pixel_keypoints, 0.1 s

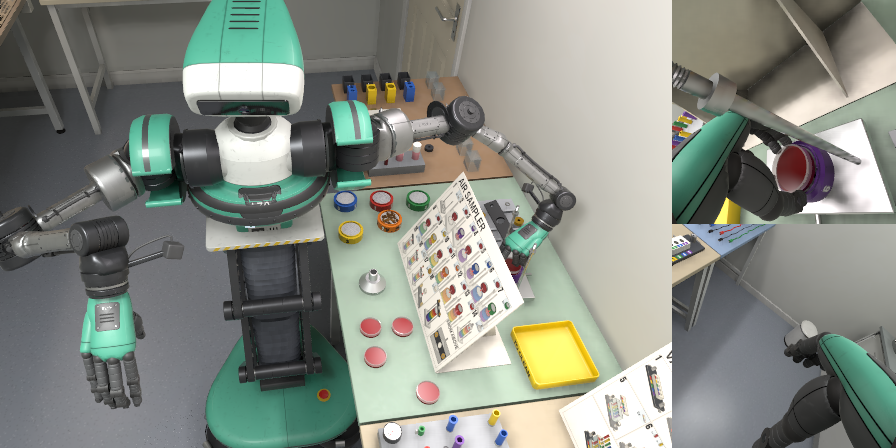R -317 224 859, -2 69 72, 15 72 -68, 96, tips 15 -12 123, 21 106 124, 4 106 125, -13 107 122, -28 104 102. L 475 107 1461, 4 77 63, 91 -29 30, 52, tips 15 -12 125, 24 -79 125, 6 -79 125, -10 -42 56, -22 -42 51. Base. Camera 1188, 2 -69 -72

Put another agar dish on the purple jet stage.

R280646500 L684496486688540488664555486t500503500i500496500m500496500r500500500l500500500 B500500500
